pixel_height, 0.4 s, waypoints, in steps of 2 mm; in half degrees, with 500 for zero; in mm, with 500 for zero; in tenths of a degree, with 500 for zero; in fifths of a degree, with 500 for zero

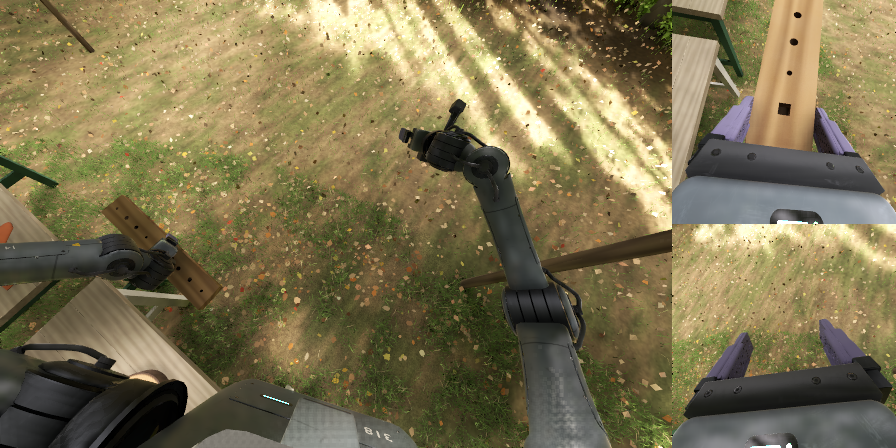R 244 517 472, 4 64 77, 98 12 -16, 94. L -546 673 179, -56 71 44, 62 0 79, 82. Base. Head 15 69. Camera 1870, 0 93 36, 100 0 0

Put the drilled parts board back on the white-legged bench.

R418136676 L158248599500500500490 B423527501
